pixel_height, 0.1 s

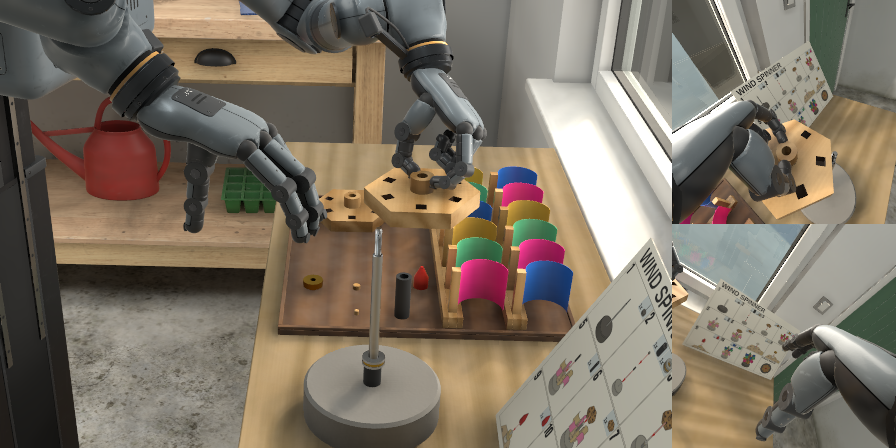R -69 433 833, 21 98 -7, 93 -22 -29, 96, tips 17 -13 122, 29 106 123, 6 107 125, -18 107 121. L 115 521 1092, -31 90 -31, -81 -8 58, 11, tips 15 -27 108, 25 -63 110, 6 -45 64, -14 -42 56. Base. Camera 812, 1 47 88, 100 -2 0

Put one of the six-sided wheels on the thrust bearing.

R249216379t500500500i500500500m500500500r500500500 L401194291500500502489t504491495i499511494m500500500r500501501 B500500500
